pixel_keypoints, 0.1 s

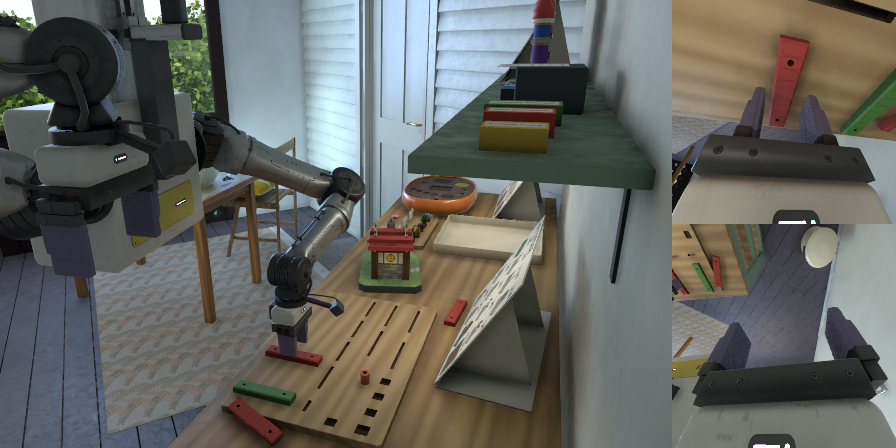R -225 18 524, 2 94 34, -27 33 -91, 94. L -93 263 1155, 2 94 34, -36 32 -88, 44. Base. Camera 690, -2 -94 -34

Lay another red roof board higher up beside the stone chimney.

L454605502 B500500500
